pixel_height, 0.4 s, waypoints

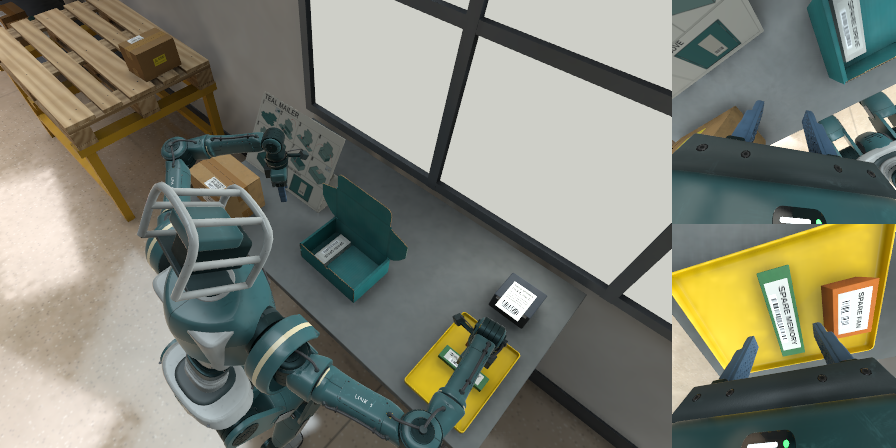R 362 1166 415, 1 100 0, 71 -1 70, 77. L -179 1044 950, 5 100 -7, 6 -7 -100, 55. Base. Camera 1234, 0 79 61, 100 1 0

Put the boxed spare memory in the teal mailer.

R464368019500499500488 L283191190 B500500500
